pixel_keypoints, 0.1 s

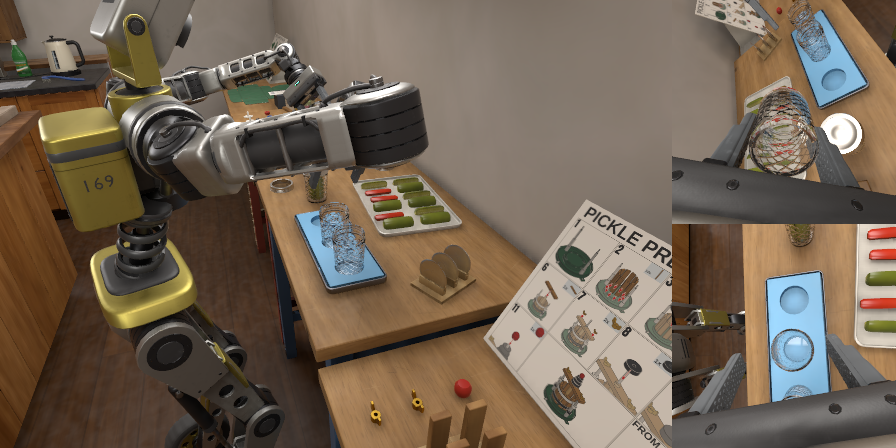R -3 -96 916, -24 57 78, 90 -17 40, 88. L -41 -285 1133, 46 84 -28, -70 54 46, 60. Base. Camera 1413, -3 -86 -50

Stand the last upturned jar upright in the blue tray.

R523373476476419487522417489 L457307482471361454487328462 B500500500
